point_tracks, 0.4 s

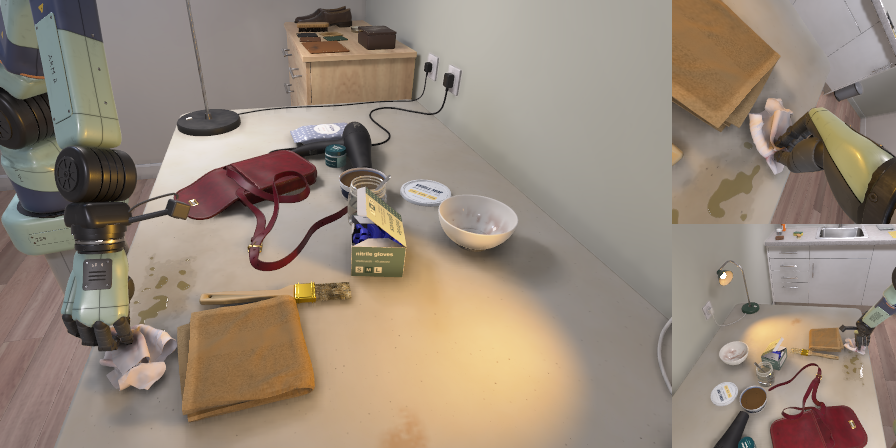R -315 164 605, -17 75 65, 22 67 -71, 0, tips 15 40 125, 22 52 126, 4 51 125, -13 47 121, -27 49 109. Camera 497, 0 -83 -56
0: (106.1, 280.6, 0.528)
1: (122.8, 328.0, 0.612)
2: (120.8, 339.6, 0.598)
3: (0.015, 0.040, 0.125)
4: (0.022, 0.052, 0.126)
5: (0.004, 0.051, 0.125)
6: (-0.013, 0.047, 0.121)
7: (-0.027, 0.049, 0.109)

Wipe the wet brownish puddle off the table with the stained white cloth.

0: (119.8, 275.6, 0.539)
1: (134.2, 322.5, 0.624)
2: (132.1, 333.9, 0.609)
3: (0.017, 0.059, 0.117)
4: (0.020, 0.039, 0.121)
5: (0.004, 0.047, 0.123)
